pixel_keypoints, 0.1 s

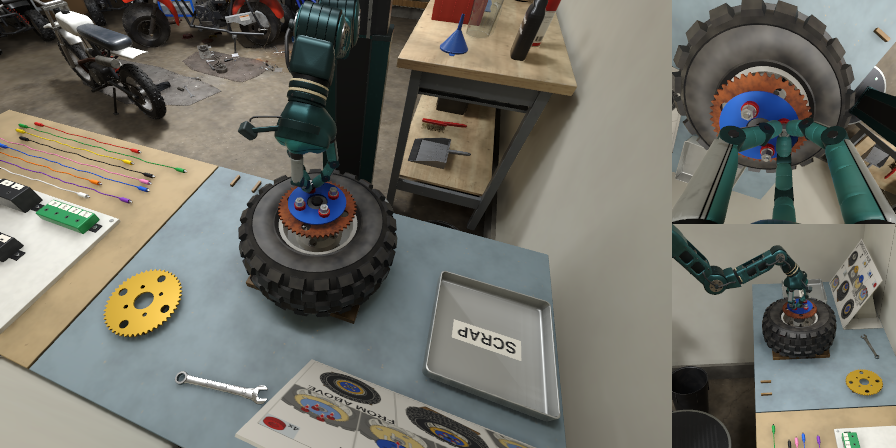R -50 -81 582, -1 63 77, 34 -72 60, 7, tips 0 -12 152, 10 6 151, -11 6 151. Base. Camera 615, 1 -64 -77

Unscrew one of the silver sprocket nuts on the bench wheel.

R469351500471439504476429496t500515492i482489488m519489488 B500500500
